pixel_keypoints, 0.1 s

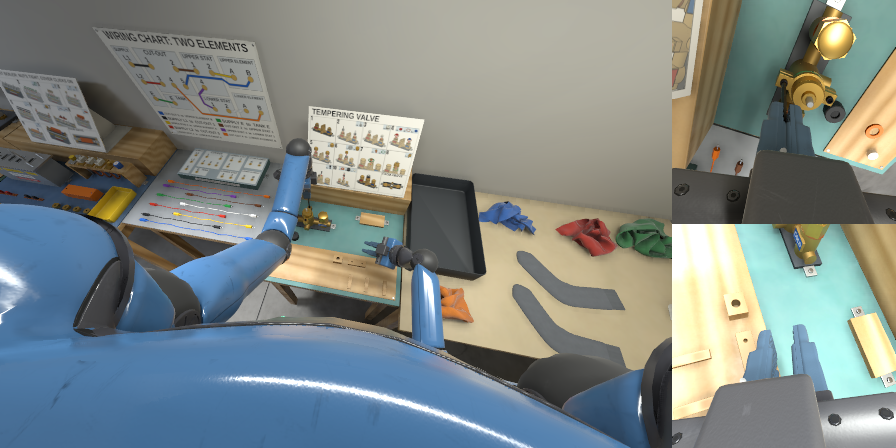R 116 86 817, -61 -10 79, 34 -93 14, 18. L -115 -118 895, 0 50 87, 1 87 -50, 4. Base. Head 11 60. Camera 882, 0 -50 -87

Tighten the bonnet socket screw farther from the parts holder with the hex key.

R557544500 L467424500471456504470453497 B500500500 E500500
